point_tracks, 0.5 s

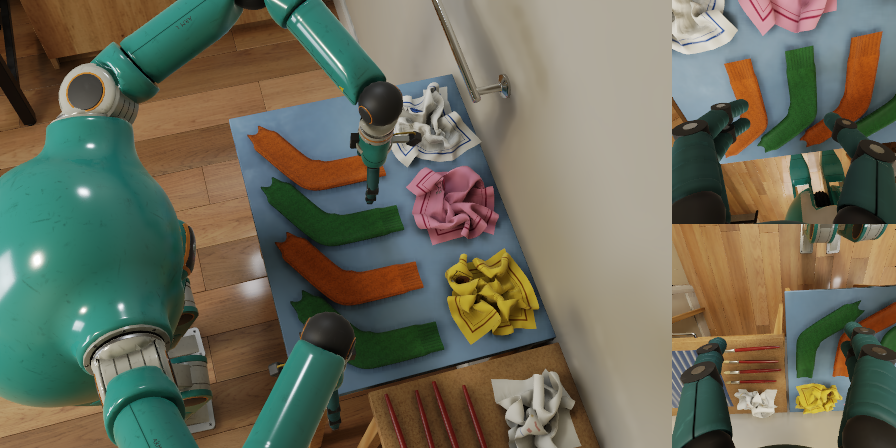R -22 249 1221, -5 41 91, -27 -89 38, 126, tips 0 -75 146, 12 74 147, -12 74 147. L 62 -99 1428, -4 40 91, 4 91 -40, 84, tips 0 54 146, 12 -47 147, -12 -47 147. Base. Camera 2180, 5 -41 -91
0: (324.0, 358.4, 1.112)
1: (333.3, 420.8, 1.194)
2: (310.0, 334.0, 1.249)
3: (0.000, -0.075, 0.146)
4: (0.012, 0.074, 0.147)
5: (-0.012, 0.074, 0.147)
10: (373.3, 138.7, 1.319)
11: (369.1, 195.4, 1.407)
12: (366.2, 146.9, 1.449)
13: (0.000, 0.054, 0.146)
14: (0.012, -0.047, 0.147)
15: (-0.012, -0.047, 0.147)
base: (0.000, 0.000, 0.000)

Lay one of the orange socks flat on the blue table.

10: (354.1, 155.0, 1.318)
11: (346.6, 202.9, 1.412)
12: (352.4, 169.4, 1.442)
13: (0.000, 0.038, 0.146)
14: (0.012, -0.032, 0.147)
15: (-0.012, -0.032, 0.147)
